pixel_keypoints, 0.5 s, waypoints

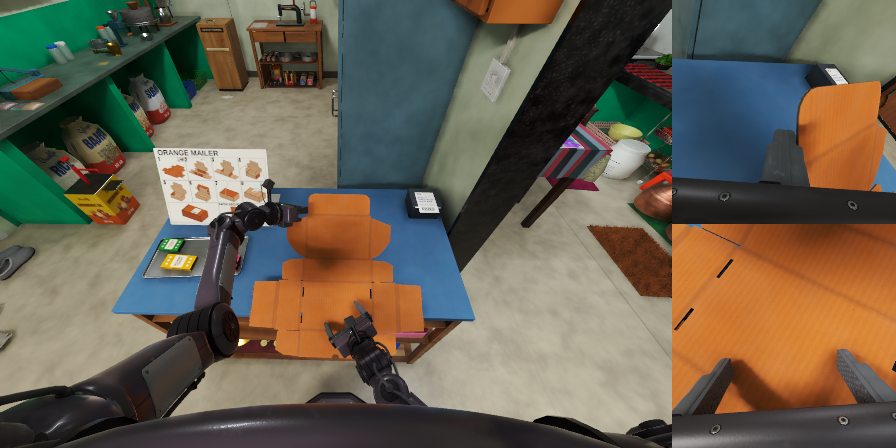R 20 283 754, -32 -20 93, 83 -52 17, 101. L -89 -49 817, 71 -13 69, 71 16 -69, 0. Base. Head 0 50. Camera 1578, 0 -64 -77

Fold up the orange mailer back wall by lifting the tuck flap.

R526665516491651497520621520 L438492456474486455469485465 B500500500
